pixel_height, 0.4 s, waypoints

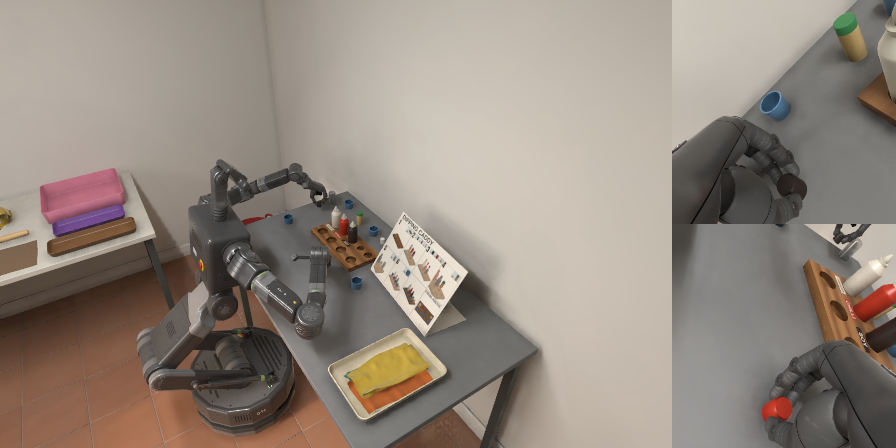R -104 1259 1392, 0 100 0, 0 0 100, 14, tips 16 32 124, 24 61 125, 6 62 125, -10 41 58, -21 41 53. L -118 1213 1891, 1 100 0, -94 1 -34, 13, tips 15 -32 124, 25 -60 125, 5 -61 125, -10 -40 58, -21 -40 53. Base. Camera 1281, -1 58 81, 100 2 0

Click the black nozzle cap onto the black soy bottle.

R318273022500500500486t502527489i497486494m500487494r499502498l500501498 L321192147499501501487t504471488i496516493m500513494r499499499l500499498 B500501501
